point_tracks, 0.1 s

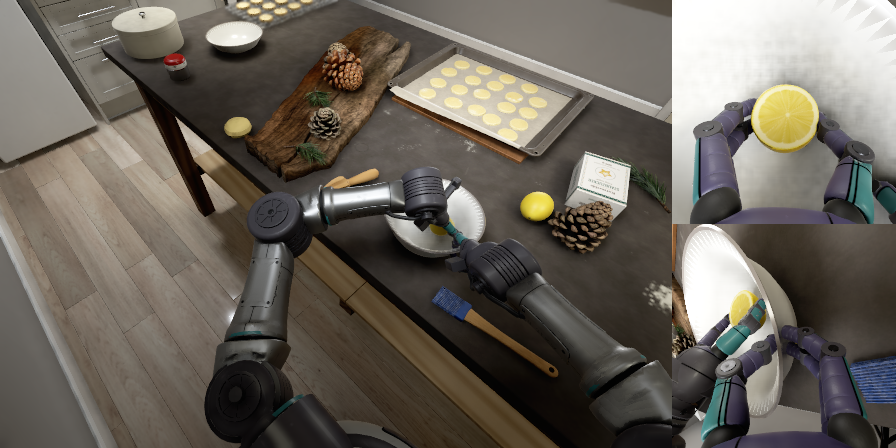R 211 46 591, 2 -7 100, 27 96 6, 0, tips 0 -8 96, 8 3 95, -8 5 96. L 201 0 654, 42 26 87, 61 62 -48, 36, tips 0 26 96, 8 -23 97, -8 -21 97. Camera 556, 0 -61 -79
0: (485.3, 262.1, 0.472)
1: (454.7, 244.0, 0.591)
2: (457.6, 255.1, 0.592)
3: (0.000, -0.008, 0.096)
4: (0.008, 0.003, 0.095)
5: (-0.008, 0.005, 0.096)
10: (428.4, 203.3, 0.550)
11: (450.8, 232.3, 0.640)
12: (428.6, 214.1, 0.668)
13: (0.000, 0.026, 0.096)
14: (0.008, -0.023, 0.097)
15: (-0.008, -0.021, 0.097)

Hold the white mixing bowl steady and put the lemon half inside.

0: (485.4, 262.3, 0.471)
1: (454.8, 243.9, 0.590)
2: (457.6, 254.9, 0.592)
3: (0.000, 0.010, 0.085)
4: (0.008, -0.008, 0.089)
5: (-0.008, -0.008, 0.090)
10: (427.1, 206.8, 0.557)
11: (446.5, 232.4, 0.651)
12: (430.4, 219.1, 0.671)
13: (0.000, 0.021, 0.096)
14: (0.008, -0.019, 0.096)
15: (-0.008, -0.018, 0.096)
